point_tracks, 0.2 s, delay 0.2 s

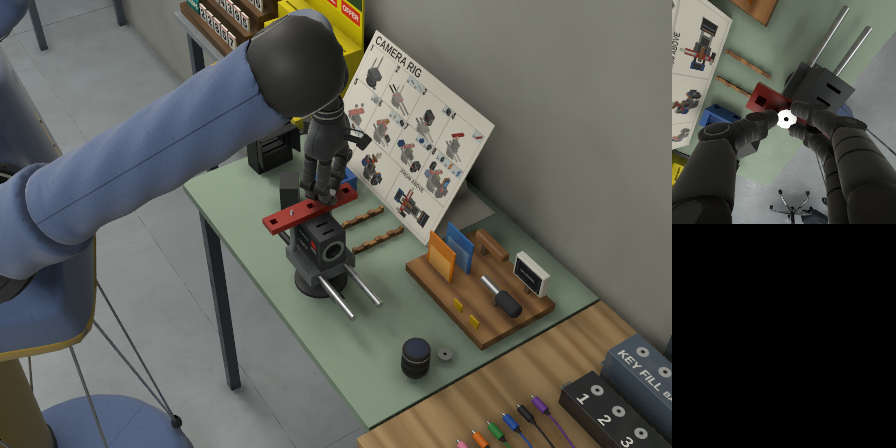R -13 -69 1698, 1 72 70, -50 61 -62, 13, tips 0 -19 176, 15 17 178, -15 17 178. Base. Camera 1342, -1 -71 -70
0: (327.3, 139.2, 1.614)
1: (332.7, 182.5, 1.708)
2: (324.0, 192.5, 1.688)
3: (0.000, -0.019, 0.176)
4: (0.015, 0.017, 0.178)
5: (-0.015, 0.017, 0.178)
base: (0.000, 0.000, 0.000)

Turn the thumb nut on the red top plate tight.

0: (328.6, 139.4, 1.612)
1: (334.6, 186.8, 1.698)
2: (324.4, 188.6, 1.694)
3: (0.000, 0.000, 0.168)
4: (0.015, 0.004, 0.173)
5: (-0.015, 0.002, 0.172)
